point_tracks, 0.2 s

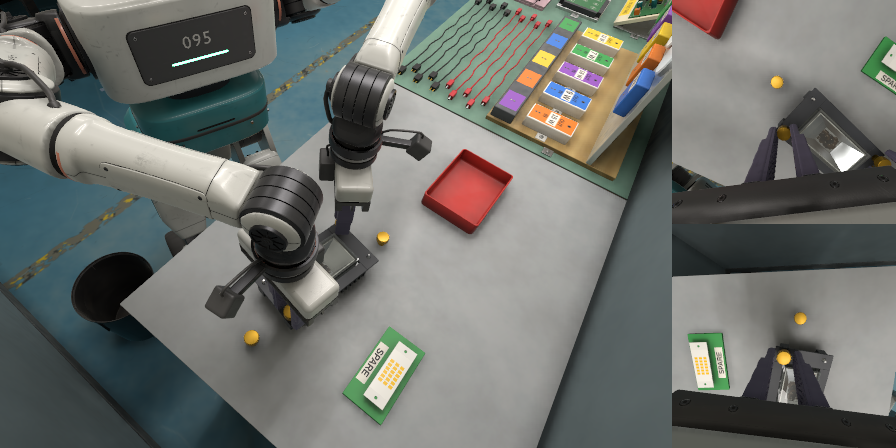R -67 127 556, -7 54 84, -67 -64 36, 30. L 11 -6 648, -8 55 83, 3 84 -55, 21. Base. Camera 613, 7 -55 -84
0: (286.9, 274.0, 0.456)
1: (300.7, 321.6, 0.547)
2: (279.3, 297.0, 0.565)
10: (348.7, 173.7, 0.548)
11: (341.7, 229.6, 0.637)
12: (340.8, 209.7, 0.659)
base: (0.000, 0.000, 0.000)

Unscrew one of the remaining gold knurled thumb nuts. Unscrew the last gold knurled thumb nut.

0: (286.7, 273.9, 0.455)
1: (291.1, 315.4, 0.551)
2: (288.4, 302.7, 0.561)
10: (348.4, 173.7, 0.548)
11: (349.3, 232.0, 0.636)
12: (333.3, 207.7, 0.661)
